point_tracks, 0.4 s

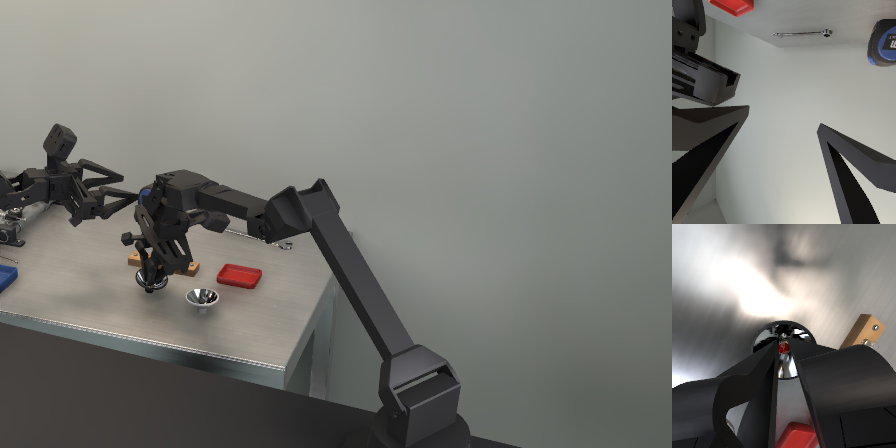R -311 91 1719, -27 76 60, -49 -64 59, 10. L -360 -64 1730, 83 -9 55, -52 -49 70, 66. Camera 891, 8 -90 -44
0: (162.9, 223.2, 1.647)
1: (154.4, 282.9, 1.710)
2: (147.6, 271.1, 1.727)
10: (54.2, 190.0, 1.664)
11: (114.2, 173.8, 1.760)
12: (132.9, 197.1, 1.700)

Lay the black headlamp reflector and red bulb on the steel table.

0: (162.8, 223.6, 1.648)
1: (153.3, 281.9, 1.712)
2: (147.7, 272.0, 1.727)
10: (54.3, 189.9, 1.664)
11: (114.3, 173.8, 1.760)
12: (133.0, 197.0, 1.700)
